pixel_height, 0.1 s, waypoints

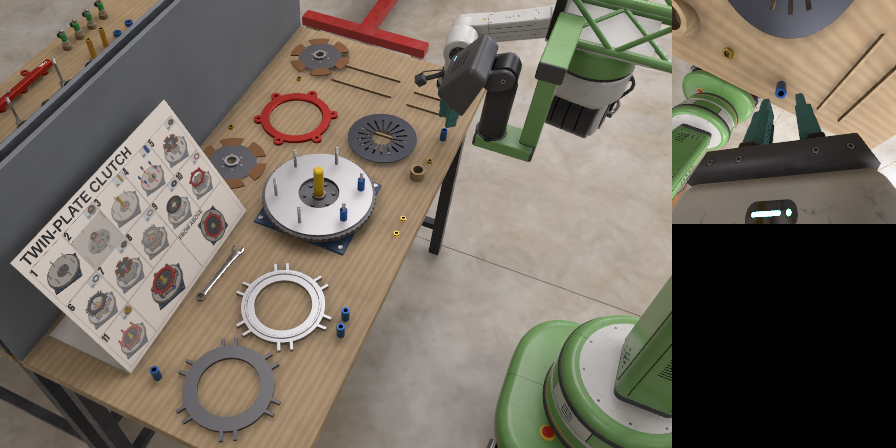R 297 1174 1282, 0 100 -1, -27 1 96, 33. Base. Camera 1250, 0 79 62, 100 0 0

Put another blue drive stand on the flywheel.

R446119065501501500500 B499500500
